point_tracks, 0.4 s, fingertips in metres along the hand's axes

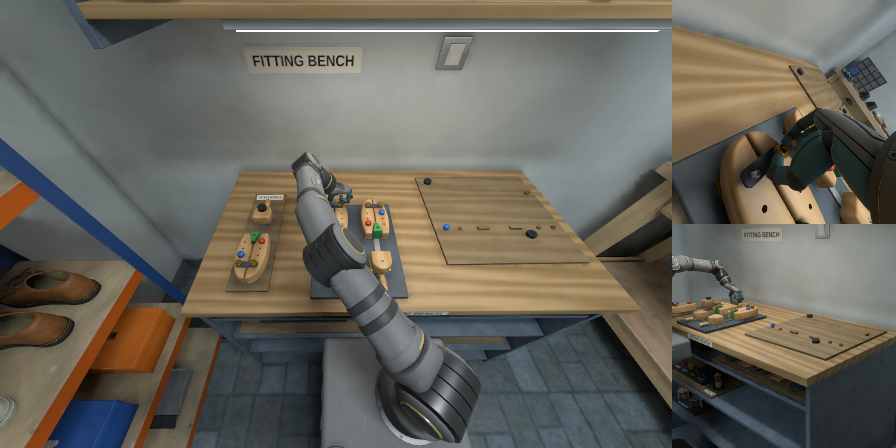R 17 -65 796, 0 65 76, 94 -25 22, 7, tips 15 24 91, 15 50 92, 6 38 53. Base. Head 0 49. Camera 622, 0 -65 -76
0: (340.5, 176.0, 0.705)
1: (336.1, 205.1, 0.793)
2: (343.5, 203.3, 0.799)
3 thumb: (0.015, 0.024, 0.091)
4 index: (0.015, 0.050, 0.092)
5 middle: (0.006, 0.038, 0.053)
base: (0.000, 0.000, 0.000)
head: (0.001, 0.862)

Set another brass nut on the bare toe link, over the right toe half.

0: (340.2, 174.4, 0.702)
1: (337.2, 205.7, 0.784)
2: (341.9, 200.1, 0.802)
3 thumb: (0.015, 0.022, 0.091)
4 index: (0.015, 0.053, 0.092)
